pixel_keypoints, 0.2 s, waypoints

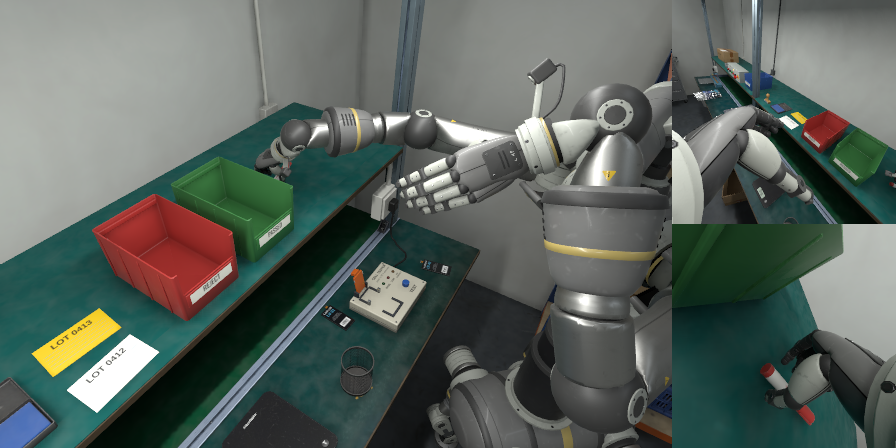R -174 -117 1144, 9 55 83, -95 -19 23, 26, tips 13 13 104, 13 66 105, 5 37 63, -9 34 55, -18 33 50. L 127 -66 556, -46 11 88, 80 -37 47, 81, tips 13 10 103, 18 -89 104, 3 -89 105, -11 -90 102, -24 -88 86. Camera 1006, 1 -77 -64

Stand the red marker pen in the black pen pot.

R425390502442437502429434501t500500500i500500500m500500499r500500500l500500500
